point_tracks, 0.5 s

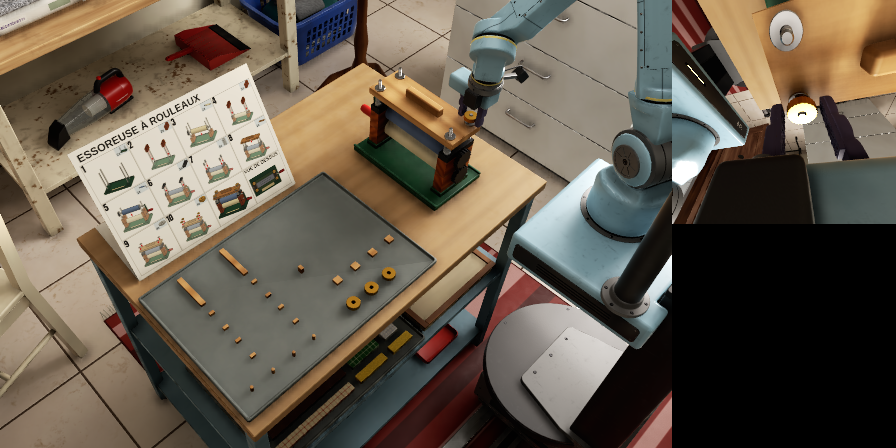R 299 -221 1405, 0 63 78, -65 -59 47, 36. Base. Camera 1168, 0 -62 -78
0: (486.5, 73.2, 1.312)
1: (486.5, 125.6, 1.392)
2: (466.5, 111.9, 1.419)
base: (0.000, 0.000, 0.000)

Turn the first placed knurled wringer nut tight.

0: (488.0, 67.7, 1.322)
1: (490.2, 111.0, 1.420)
2: (465.6, 115.5, 1.411)
